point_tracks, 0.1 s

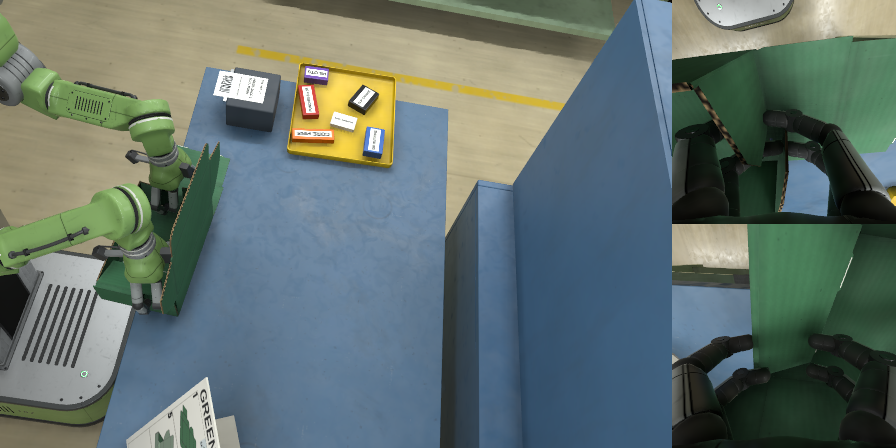R -332 122 1254, 4 57 82, 4 -82 57, 53, tips 18 -36 132, 18 32 131, -18 32 131, -18 -23 125. L -334 -52 1422, 4 55 83, 32 -80 51, 0, tips 20 -14 128, 18 -27 134, -18 -7 130, -18 9 128. Base. Camera 2064, 13 -50 -85
0: (143.2, 253.8, 1.156)
1: (157.4, 304.0, 1.234)
2: (164.4, 270.7, 1.275)
3: (0.018, -0.036, 0.132)
4: (0.018, 0.032, 0.131)
5: (-0.018, 0.032, 0.131)
6: (-0.018, -0.023, 0.125)
10: (166.8, 164.5, 1.322)
11: (182.7, 195.6, 1.427)
12: (178.6, 202.8, 1.417)
13: (0.020, -0.014, 0.128)
14: (0.018, -0.027, 0.134)
15: (-0.018, -0.007, 0.130)
16: (-0.018, 0.009, 0.128)
base: (0.000, 0.000, 0.000)

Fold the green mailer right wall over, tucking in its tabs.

0: (143.8, 258.2, 1.161)
1: (157.0, 303.3, 1.245)
2: (163.1, 276.6, 1.277)
3: (0.019, -0.029, 0.130)
6: (-0.018, -0.050, 0.137)
10: (167.0, 164.8, 1.324)
11: (183.1, 195.7, 1.429)
12: (179.0, 202.9, 1.419)
13: (0.019, -0.027, 0.112)
14: (0.018, -0.002, 0.125)
15: (-0.018, 0.004, 0.124)
16: (-0.018, -0.001, 0.123)
